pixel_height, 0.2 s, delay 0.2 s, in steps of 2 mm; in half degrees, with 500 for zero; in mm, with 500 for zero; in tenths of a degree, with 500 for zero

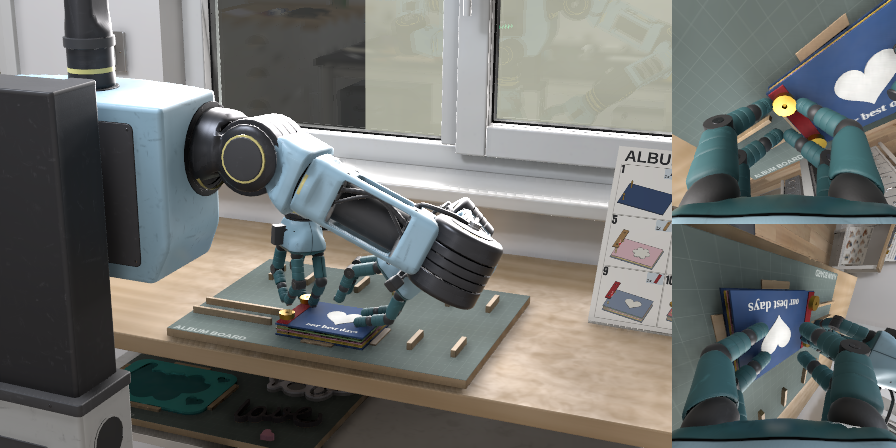R 25 646 1627, -72 64 26, -61 -77 20, 31, tips 19 -24 131, 19 24 131, -19 23 131, -19 -24 131. L -69 659 1695, -7 100 -4, 47 0 -88, 22, tips 19 19 131, 19 -19 131, -19 -8 128, -19 7 127. Base. Camera 1513, 0 30 95, 100 1 0

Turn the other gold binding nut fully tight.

R354306431500500500505t500495501i500500500m500500500r500479502 L303297427500408500509t499505500i500495500m500486503r500515503 B500500500
